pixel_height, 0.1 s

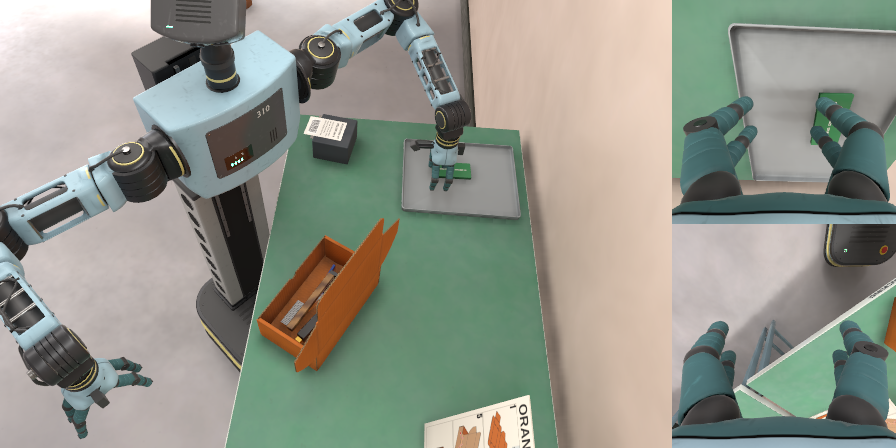R -417 979 289, 0 100 0, 73 0 69, 112, tips 19 -66 131, 19 66 131, -19 66 131, -19 -66 131. L 279 1134 946, 0 100 0, 7 0 100, 64, tips 19 41 131, 19 -40 132, -19 -40 132, -19 40 132. Base. Camera 1220, 0 82 57, 100 0 0

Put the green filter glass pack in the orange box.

R109398242t500500500m500500500r500500500 L442169081500500500505t500502500i500497500m500497500r500503500 B500500500
